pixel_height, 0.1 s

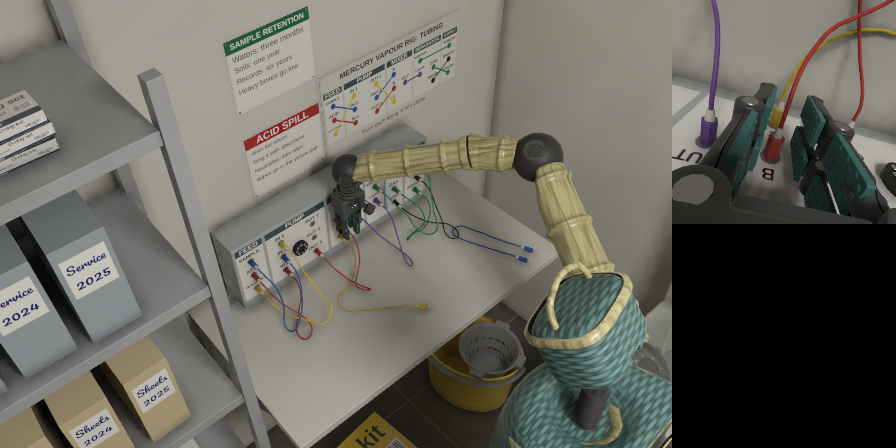R -66 1413 1392, -6 100 7, -78 0 -62, 26. Base. Camera 1539, -5 71 71, 100 7 0

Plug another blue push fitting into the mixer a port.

R348226132
